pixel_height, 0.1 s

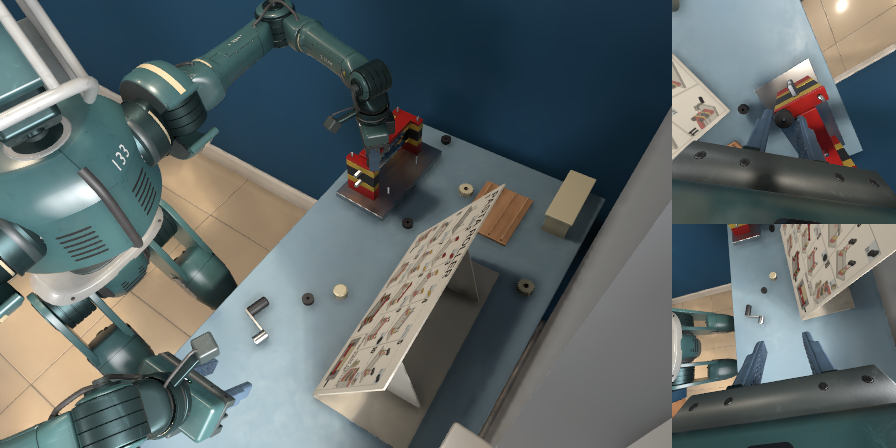R -197 672 251, 28 82 50, 83 5 -55, 50. L 23 805 779, 0 100 1, -15 -1 99, 32. Base. Camera 950, -5 80 60, 100 7 0

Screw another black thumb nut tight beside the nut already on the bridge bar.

R224378278 L368155164500496500510
